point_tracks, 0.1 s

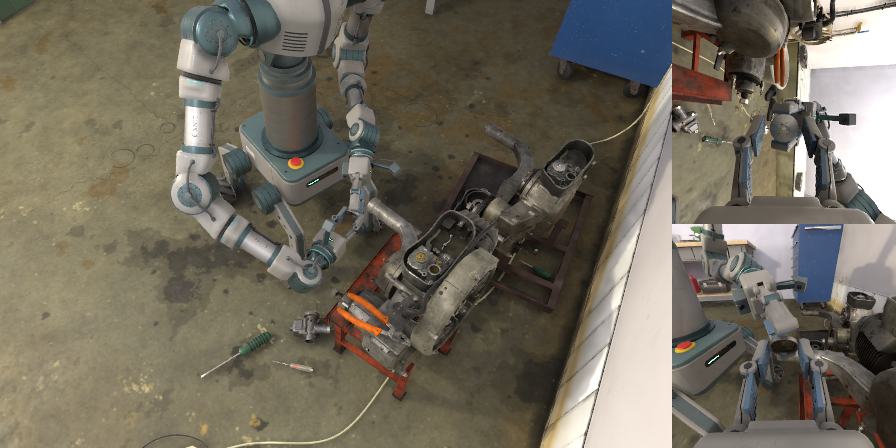R 40 -18 1342, 51 -65 56, 86 42 -30, 36. L 52 -38 1347, -12 95 -30, -17 -31 -93, 48. Base. Camera 1575, 0 -58 -81
0: (326.0, 247.5, 1.275)
1: (341.0, 211.6, 1.350)
2: (359.7, 220.7, 1.333)
10: (359.7, 166.2, 1.382)
11: (353.1, 204.0, 1.315)
12: (356.7, 212.9, 1.379)
base: (0.000, 0.000, 0.000)

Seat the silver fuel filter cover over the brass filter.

0: (326.0, 247.5, 1.275)
1: (341.9, 212.0, 1.349)
2: (358.8, 220.2, 1.334)
10: (359.8, 166.1, 1.382)
11: (353.2, 203.9, 1.315)
12: (356.8, 212.8, 1.379)
